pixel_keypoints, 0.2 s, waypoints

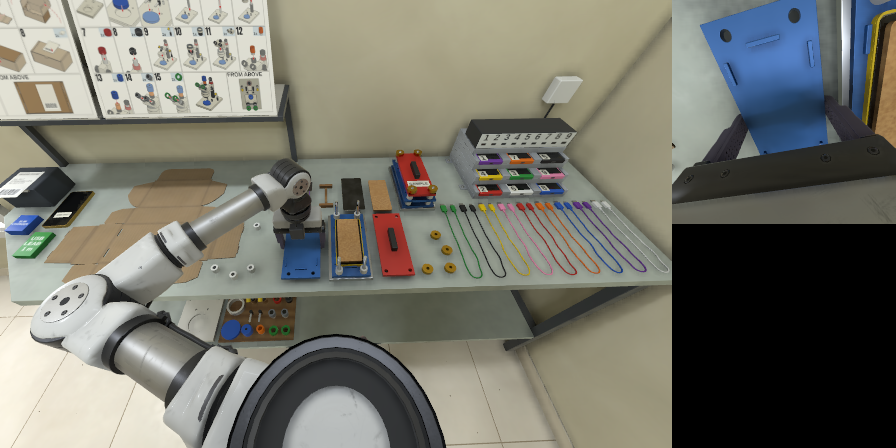R -90 52 677, 1 64 77, 100 -3 1, 96. Base. Head 0 50. Camera 574, 0 -64 -77

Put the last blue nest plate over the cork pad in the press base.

R463466451448516458488514459 B500500500 E501500
